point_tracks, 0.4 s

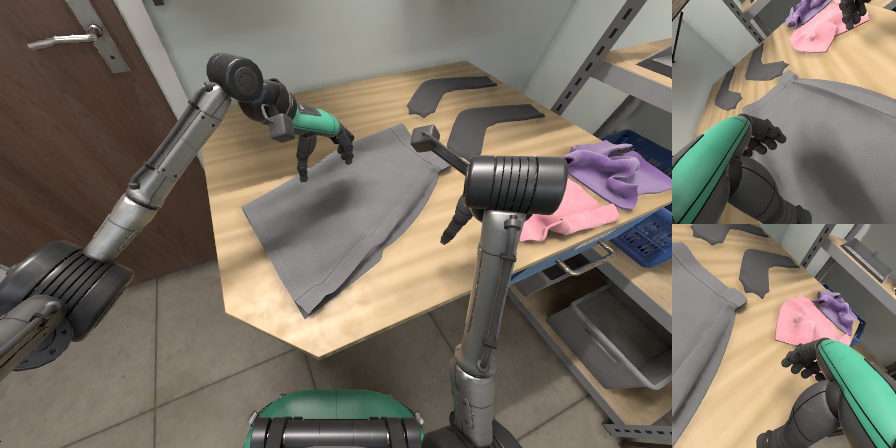R 219 -5 440, -2 51 86, 75 -56 35, 82, tips 15 -2 124, 21 96 126, 4 96 126, -13 96 122, -27 95 107. L -20 -115 508, 7 57 82, -87 43 -23, 83, tips 15 2 125, 21 -96 126, 4 -96 125, -13 -96 122, -27 -95 107. Base. Head 0 42. Camera 1223, 0 -60 -80
0: (504.0, 172.5, 0.336)
1: (444.9, 237.1, 0.422)
2: (479.1, 203.8, 0.458)
3: (0.015, -0.002, 0.124)
4: (0.021, 0.096, 0.126)
5: (0.004, 0.096, 0.126)
6: (-0.013, 0.096, 0.122)
7: (-0.027, 0.095, 0.107)
10: (317.4, 108.8, 0.409)
11: (301.6, 175.4, 0.496)
12: (347.1, 155.6, 0.519)
13: (0.015, 0.002, 0.125)
14: (0.021, -0.096, 0.126)
15: (0.004, -0.096, 0.125)
16: (-0.013, -0.096, 0.122)
17: (-0.027, -0.095, 0.107)
base: (0.000, 0.000, 0.000)
head: (0.001, 0.732)

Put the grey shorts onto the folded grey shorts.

0: (463.3, 155.4, 0.350)
1: (416.0, 222.3, 0.435)
2: (439.6, 183.5, 0.478)
3: (0.015, -0.002, 0.125)
5: (0.004, 0.095, 0.126)
6: (-0.012, 0.096, 0.122)
7: (-0.027, 0.096, 0.107)
10: (326.8, 89.2, 0.456)
11: (308.0, 152.2, 0.542)
12: (350.1, 136.9, 0.567)
14: (0.021, -0.095, 0.126)
17: (-0.028, -0.097, 0.106)
